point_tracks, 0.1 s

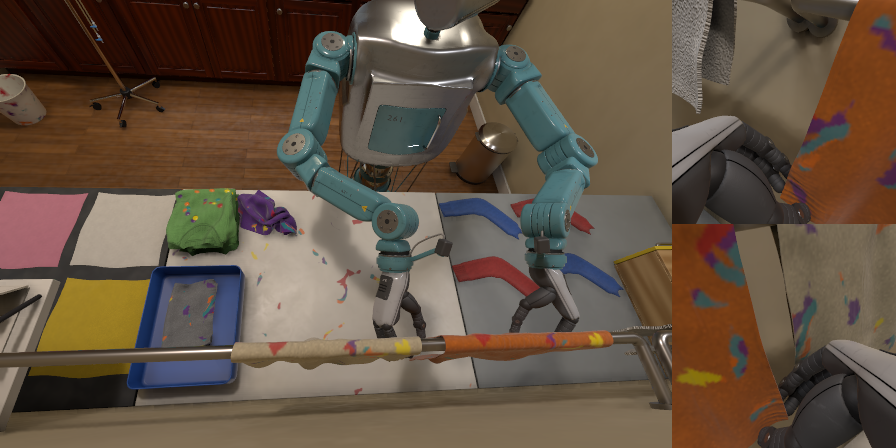R 141 215 545, 52 80 29, -72 59 -36, 24, tips 15 27 124, 21 67 125, 4 65 125. L 357 212 561, -58 79 19, -76 -61 23, 24, tips 15 -27 124, 21 -67 125, 4 -64 126. Base. Camera 905, 9 -45 -89
0: (380.9, 292.4, 0.510)
1: (419.5, 332.0, 0.553)
2: (404.5, 349.8, 0.537)
3: (0.015, 0.027, 0.124)
4: (0.021, 0.067, 0.125)
5: (0.004, 0.065, 0.125)
10: (571.5, 287.7, 0.539)
11: (514.6, 327.9, 0.566)
12: (535.8, 344.1, 0.556)
13: (0.015, -0.027, 0.124)
14: (0.021, -0.067, 0.125)
15: (0.004, -0.064, 0.126)
base: (0.000, 0.000, 0.000)

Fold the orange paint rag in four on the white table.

0: (380.9, 292.3, 0.510)
1: (418.3, 333.5, 0.552)
2: (405.8, 348.3, 0.538)
3: (0.015, 0.031, 0.124)
4: (0.021, 0.063, 0.125)
5: (0.004, 0.060, 0.125)
10: (571.5, 287.7, 0.539)
11: (516.5, 329.4, 0.565)
12: (533.8, 342.6, 0.557)
13: (0.015, -0.031, 0.124)
14: (0.021, -0.063, 0.125)
15: (0.004, -0.058, 0.126)
